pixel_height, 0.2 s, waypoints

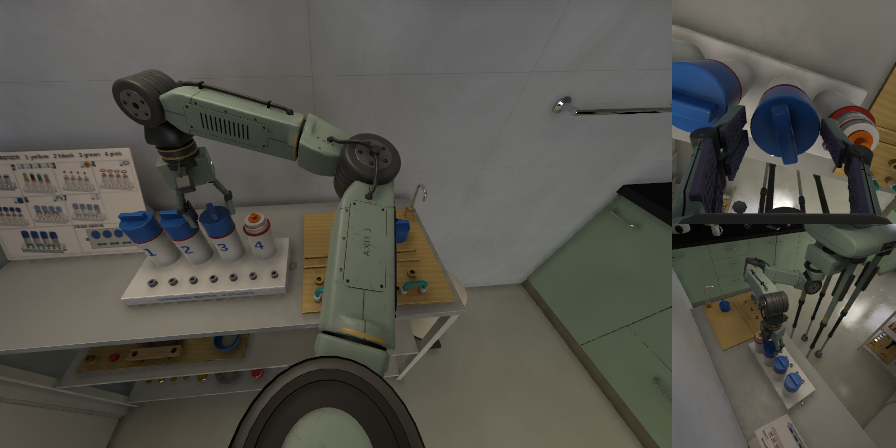R -294 356 396, 0 100 0, 92 0 38, 73. Base. Head -5 45. Camera 548, 0 71 71, 100 0 0

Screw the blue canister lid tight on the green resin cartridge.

R211212191500448500499 B500500500
